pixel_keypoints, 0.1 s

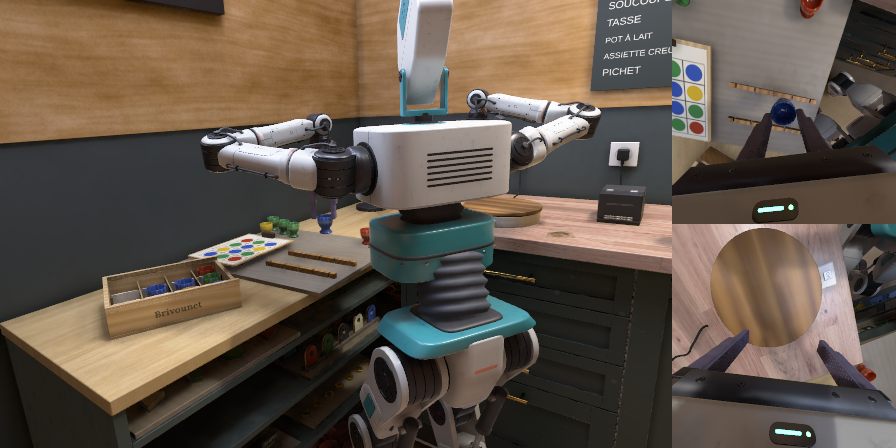R 460 -143 1452, 5 97 25, -92 14 -37, 128. L -35 -28 1296, 5 97 25, 97 1 -23, 47. Base. Camera 457, -5 -97 -25

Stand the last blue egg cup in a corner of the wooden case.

R639379500655431500620438500 L468426484480487488461487480 B500500500
